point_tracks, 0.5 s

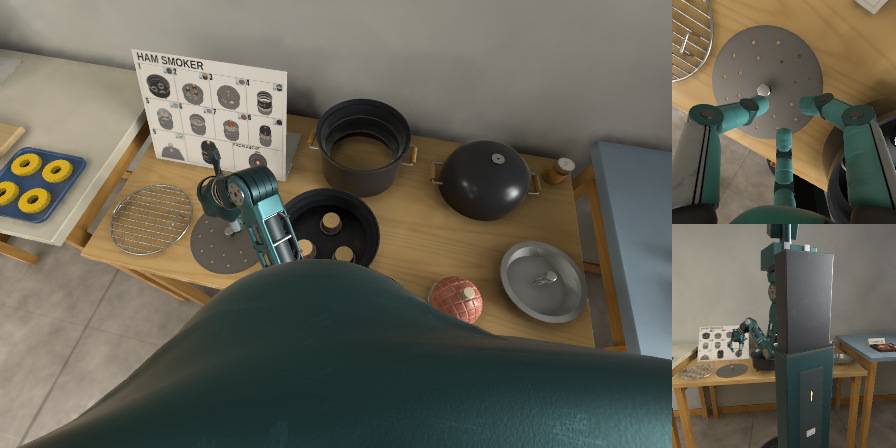R -241 -32 727, -15 20 97, 96 25 10, 36, tips 0 -27 153, 23 13 152, -23 13 153. Base. Camera 776, 0 -45 -89
0: (223.2, 195.0, 0.611)
1: (221.3, 206.6, 0.724)
2: (245.0, 212.6, 0.730)
3: (0.000, -0.027, 0.153)
4: (0.023, 0.013, 0.152)
5: (-0.023, 0.013, 0.153)
base: (0.000, 0.000, 0.000)

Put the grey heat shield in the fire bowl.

0: (209.7, 206.4, 0.653)
1: (208.4, 218.1, 0.764)
2: (231.9, 221.3, 0.772)
3: (0.000, -0.027, 0.152)
5: (-0.023, 0.014, 0.152)
